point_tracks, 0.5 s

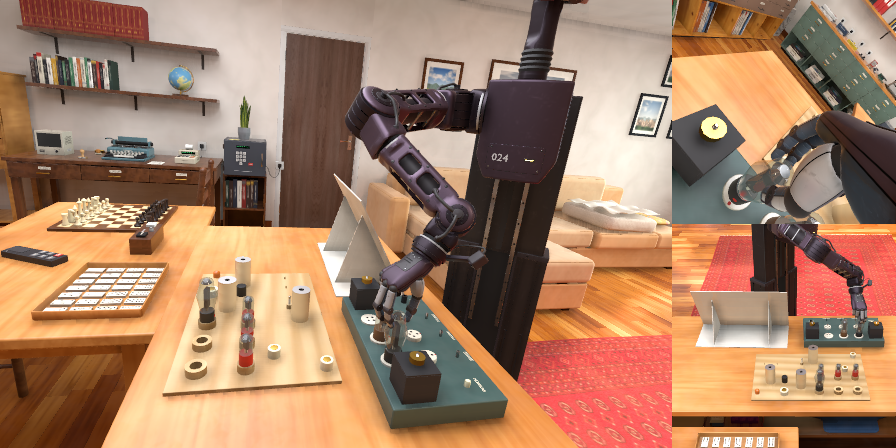R 107 165 637, -10 95 29, -91 3 -41, 25, tips 13 19 104, 21 56 105, 5 56 106, -8 36 47, -18 35 43. Base. Camera 1259, 8 -96 -28
0: (406.9, 253.4, 0.603)
1: (406.9, 315.4, 0.646)
2: (385.3, 318.8, 0.628)
3: (0.013, 0.019, 0.104)
4: (0.021, 0.056, 0.105)
5: (0.005, 0.056, 0.106)
6: (-0.008, 0.036, 0.047)
7: (-0.018, 0.035, 0.043)
base: (0.000, 0.000, 0.000)

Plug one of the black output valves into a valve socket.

0: (407.1, 252.7, 0.602)
1: (412.0, 314.0, 0.650)
2: (380.2, 319.0, 0.623)
3: (0.012, 0.009, 0.104)
4: (0.021, 0.068, 0.105)
5: (0.005, 0.068, 0.105)
6: (-0.008, 0.035, 0.049)
7: (-0.018, 0.034, 0.044)
